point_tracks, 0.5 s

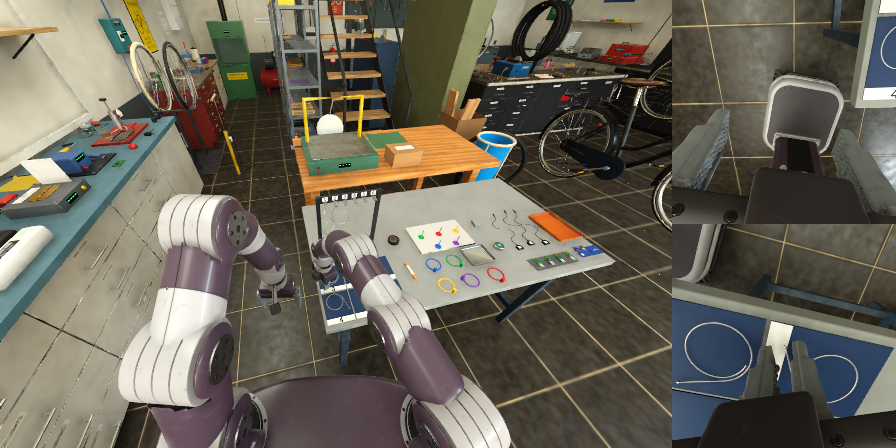R -46 249 922, 0 74 68, -61 -54 59, 16. L -173 254 725, 0 73 69, 100 -2 2, 94. Base. Camera 854, 0 -73 -69
0: (322.5, 265.7, 0.841)
1: (326.3, 286.5, 0.912)
2: (321.2, 280.4, 0.933)
10: (274.8, 281.2, 0.642)
11: (299.3, 301.1, 0.726)
12: (264.0, 301.9, 0.724)
base: (0.000, 0.000, 0.000)

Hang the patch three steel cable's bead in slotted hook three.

0: (321.7, 270.8, 0.859)
1: (325.4, 290.8, 0.930)
2: (320.4, 284.7, 0.951)
10: (274.7, 281.2, 0.642)
11: (299.3, 301.1, 0.726)
12: (263.9, 301.9, 0.724)
